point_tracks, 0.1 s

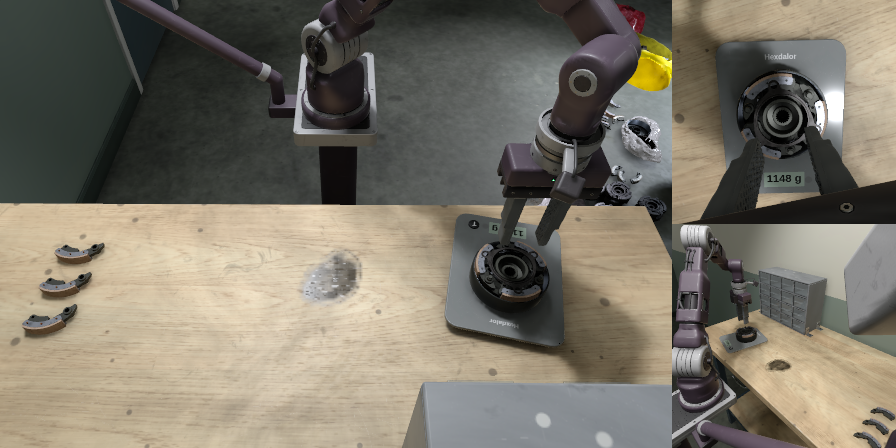R 258 13 691, 1 63 77, -100 -2 3, 40. Camera 678, -1 -63 -78
0: (550.7, 170.0, 0.598)
1: (545.1, 233.0, 0.690)
2: (500.9, 232.1, 0.692)

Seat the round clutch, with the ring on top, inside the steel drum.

0: (555.0, 151.1, 0.586)
1: (563.5, 217.1, 0.679)
2: (488.6, 215.7, 0.682)
